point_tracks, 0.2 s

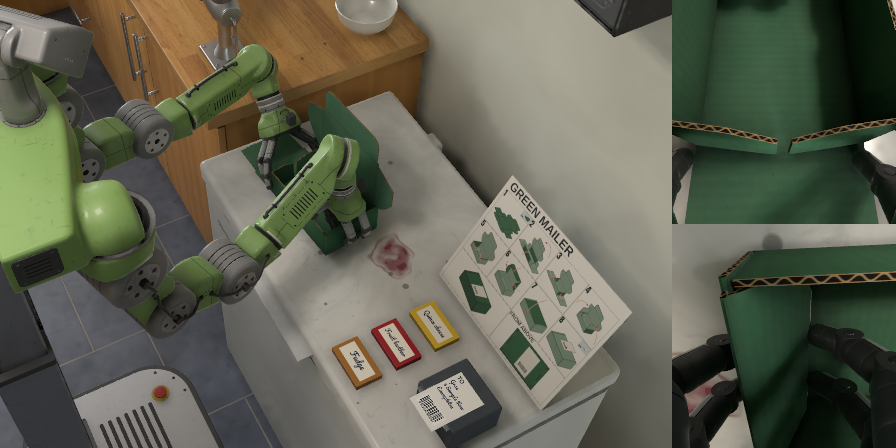R 25 9 2018, 8 55 83, -56 -67 50, 33, tips 18 -26 147, 18 24 148, -18 24 147, -18 -25 147. L -90 -119 2118, 33 92 22, -84 39 -36, 126, tips 18 77 145, 18 -80 143, -18 -73 143, -18 59 145. Base. Camera 1623, 2 -62 -79
0: (342.1, 195.4, 1.918)
1: (353.4, 235.7, 2.005)
2: (339.5, 219.2, 2.031)
3: (0.018, -0.026, 0.147)
4: (0.018, 0.024, 0.148)
5: (-0.018, 0.024, 0.147)
6: (-0.018, -0.025, 0.147)
10: (276.6, 120.6, 2.092)
11: (267.0, 182.8, 2.092)
12: (322.5, 158.6, 2.145)
13: (0.018, 0.077, 0.145)
14: (0.018, -0.080, 0.143)
15: (-0.018, -0.073, 0.143)
16: (-0.018, 0.059, 0.145)
base: (0.000, 0.000, 0.000)

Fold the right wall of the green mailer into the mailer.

0: (339.5, 198.0, 1.912)
1: (354.0, 227.7, 2.011)
2: (348.7, 221.5, 2.021)
3: (0.018, -0.003, 0.139)
4: (0.018, -0.005, 0.134)
5: (-0.018, -0.004, 0.135)
6: (-0.018, 0.005, 0.134)
10: (274.9, 126.1, 2.099)
11: (266.0, 188.1, 2.101)
12: (321.3, 163.2, 2.150)
13: (0.018, 0.076, 0.145)
14: (0.018, -0.073, 0.146)
15: (-0.018, -0.072, 0.144)
16: (-0.018, 0.059, 0.146)
